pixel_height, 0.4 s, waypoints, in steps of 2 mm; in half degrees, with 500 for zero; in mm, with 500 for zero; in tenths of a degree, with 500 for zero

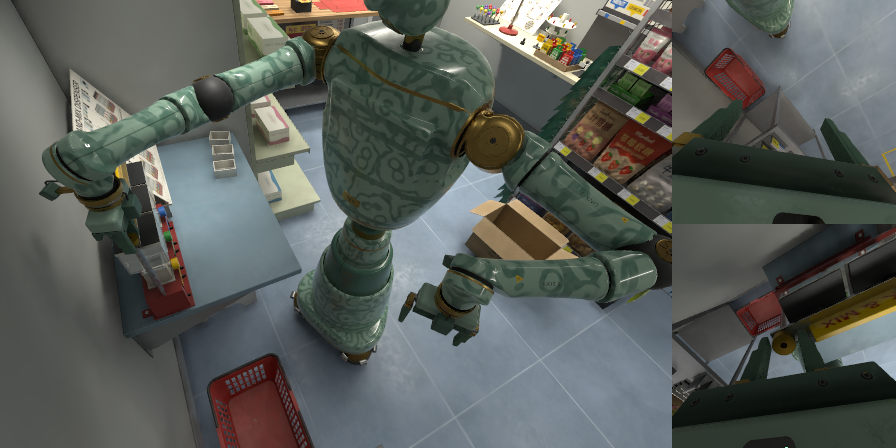R -364 585 405, 0 100 0, -24 0 97, 38. L 269 656 273, -1 100 0, 92 1 -39, 110. Base. Camera 1680, 8 77 63, 99 -10 0

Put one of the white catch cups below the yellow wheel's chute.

R129239548500400500500
